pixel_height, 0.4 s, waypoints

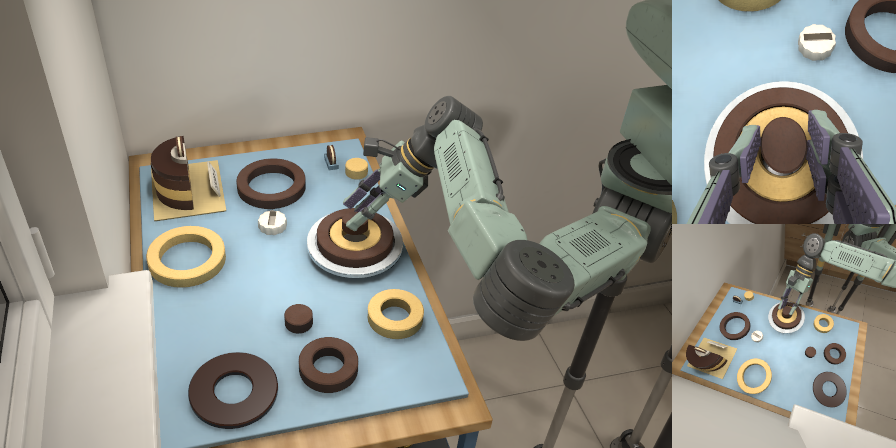R 39 840 989, -60 80 6, 10 0 99, 39. Base. Camera 943, 0 66 75, 100 0 0

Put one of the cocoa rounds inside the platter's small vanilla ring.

R357218088500500500498 B500500500
